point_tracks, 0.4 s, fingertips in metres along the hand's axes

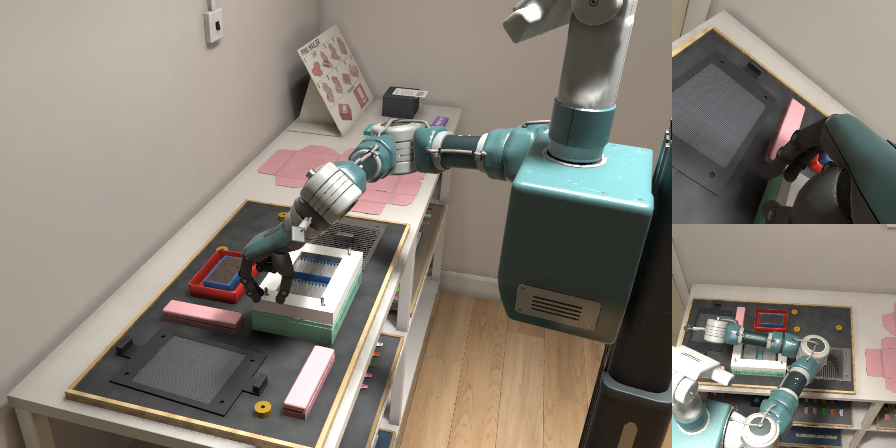R -112 117 1079, 0 88 47, -95 -15 27, 24, tips 15 27 124, 24 65 125, 6 67 125, -10 40 66, -21 39 59. Base. Camera 743, 2 -88 -48
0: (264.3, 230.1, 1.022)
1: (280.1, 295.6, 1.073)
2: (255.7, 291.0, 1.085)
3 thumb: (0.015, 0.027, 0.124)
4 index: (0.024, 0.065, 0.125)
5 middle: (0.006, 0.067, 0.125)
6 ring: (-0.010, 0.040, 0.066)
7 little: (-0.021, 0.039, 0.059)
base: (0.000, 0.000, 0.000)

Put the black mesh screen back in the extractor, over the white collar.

0: (258.4, 283.1, 0.972)
1: (273.9, 349.5, 1.022)
2: (249.1, 343.4, 1.035)
4 index: (0.023, 0.066, 0.125)
5 middle: (0.006, 0.066, 0.126)
7 little: (-0.021, 0.039, 0.060)
